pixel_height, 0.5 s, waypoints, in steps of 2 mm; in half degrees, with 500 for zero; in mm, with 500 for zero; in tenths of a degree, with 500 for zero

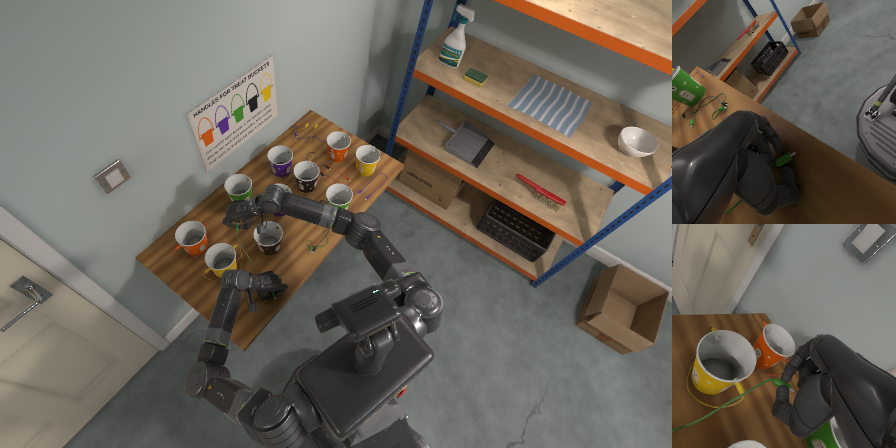R -272 1167 682, -18 98 1, -98 -18 5, 0, tips 18 36 107, 19 54 108, 7 46 63, -10 43 56, -22 42 51. L -141 1346 502, 3 100 -5, -90 0 -44, 12, tips 17 -28 107, 18 -66 108, 7 -44 74, -10 -40 66, -22 -39 60. Base. Camera 2143, 6 85 52, 100 -7 0

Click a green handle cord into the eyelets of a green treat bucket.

R236227488500500500501t500512494i504485487m500500500r500500500l500500500 L273294399500500500492t501495500i501505500m500500500l500500500 B500500500
